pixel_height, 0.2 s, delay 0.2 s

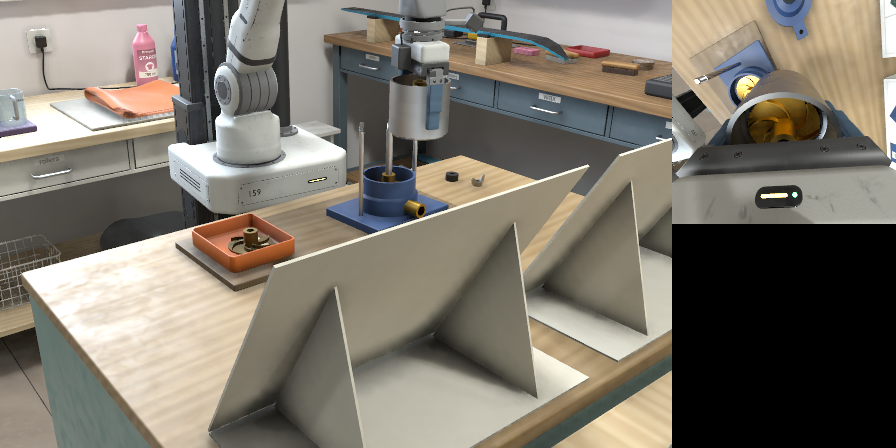R 135 311 1191, 0 100 0, 31 0 -95, 98. Camera 532, 0 39 92, 100 0 0

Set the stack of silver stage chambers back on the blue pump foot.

R393093238500499500488
